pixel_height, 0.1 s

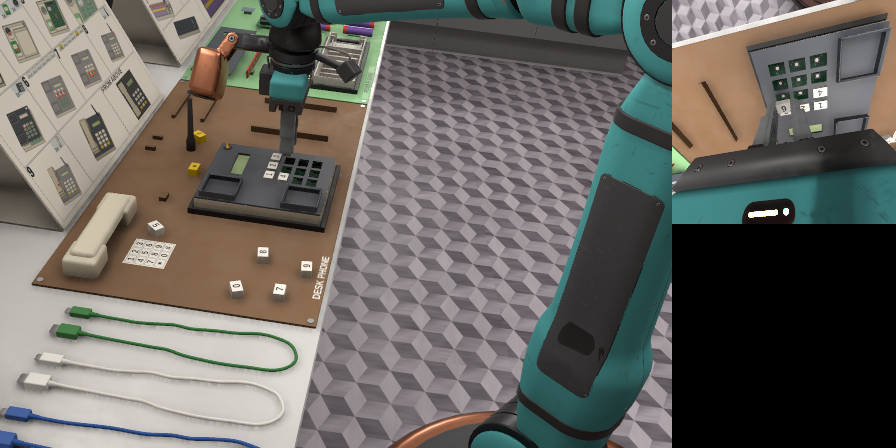R -24 576 1043, 0 100 0, -10 0 -99, 19. Camera 635, 5 57 82, 100 -8 0

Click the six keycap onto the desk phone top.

R290143054500504500481
